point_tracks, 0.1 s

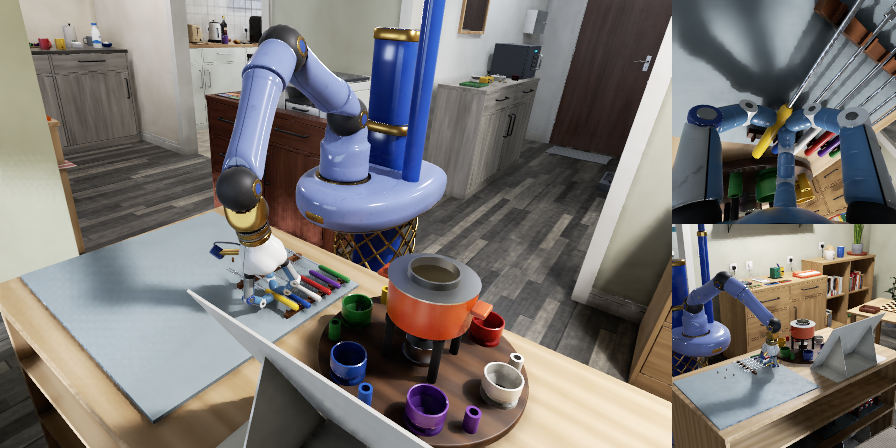R -118 142 851, 17 80 58, 64 -54 55, 6, tips 0 -17 131, 8 6 130, -4 5 131. Base. Camera 531, 6 -90 -44
0: (259.3, 248.5, 0.781)
1: (270.8, 298.4, 0.844)
2: (280.1, 290.3, 0.858)
3: (0.000, -0.017, 0.131)
4: (0.008, 0.006, 0.130)
5: (-0.004, 0.005, 0.131)
base: (0.000, 0.000, 0.000)

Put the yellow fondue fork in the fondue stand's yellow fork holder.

0: (259.1, 240.9, 0.774)
1: (271.8, 290.8, 0.838)
2: (279.1, 284.5, 0.849)
3: (0.000, -0.003, 0.124)
4: (-0.004, -0.003, 0.119)
5: (0.010, -0.006, 0.117)
